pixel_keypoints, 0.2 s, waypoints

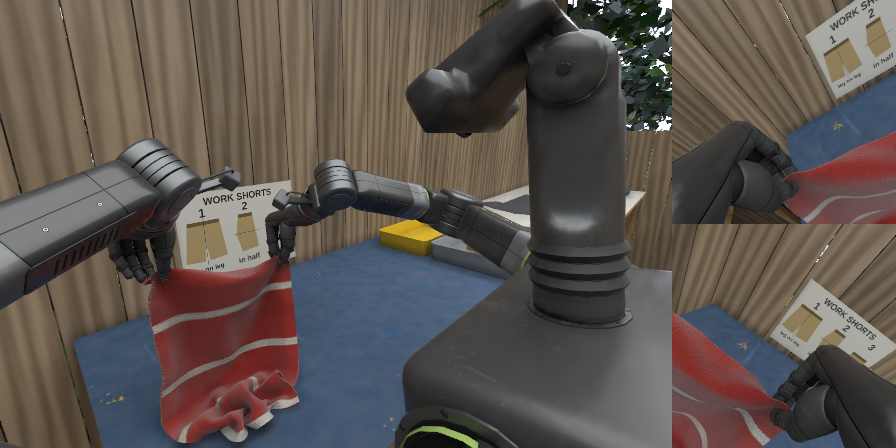R -127 71 707, -21 91 35, -72 -38 58, 2, tips 13 33 125, 19 49 125, 4 50 126, -13 47 122, -28 49 109. L -287 75 541, -10 87 47, 73 39 -57, 1, tips 15 -36 125, 22 -54 126, 3 -50 127, -13 -47 121, -27 -49 109. Base. Camera 491, -3 -97 -26

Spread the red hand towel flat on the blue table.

R449461500444543501439538496t505526490i501486494m501493496r500501500l500500500 L312455498327560500322553495t502479492i498513495m501509496r500499501l500499500 B500499500
